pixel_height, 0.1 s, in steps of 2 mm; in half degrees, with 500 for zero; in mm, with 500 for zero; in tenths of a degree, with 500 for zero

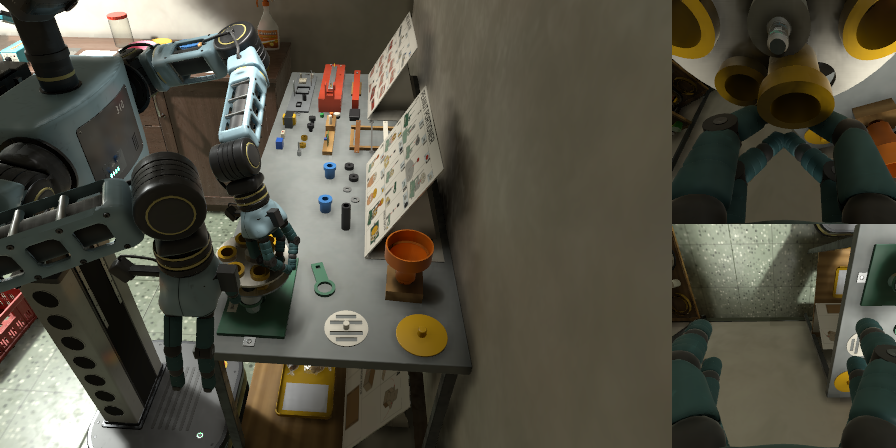R -163 484 359, 0 100 0, 6 0 100, 112, tips 19 -66 131, 19 66 131, -19 66 131, -19 -66 131. L -102 617 619, 31 93 -21, 56 0 83, 0, tips 18 7 131, 19 -4 131, -19 -6 132, -19 5 131. Base. Camera 1631, 0 64 77, 100 0 0

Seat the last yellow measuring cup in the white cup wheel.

R208333574t500500500i500500500m500500500r500500500 L281264507500500500500t501491496i500513494m500515493r500486493 B500500500
